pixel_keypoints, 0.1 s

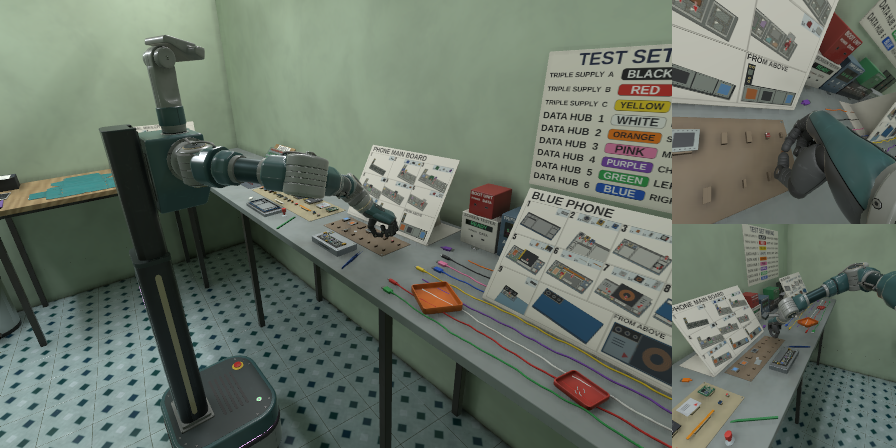R 162 49 1234, 9 90 42, 100 -8 -6, 0, tips 18 38 106, 19 55 108, 7 44 70, -10 41 62, -21 40 56. Base. Camera 565, -5 -92 -39

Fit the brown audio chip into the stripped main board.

R539471503536521504545521497t500501499i500498499m500500500r500500499l501500499 B500500500
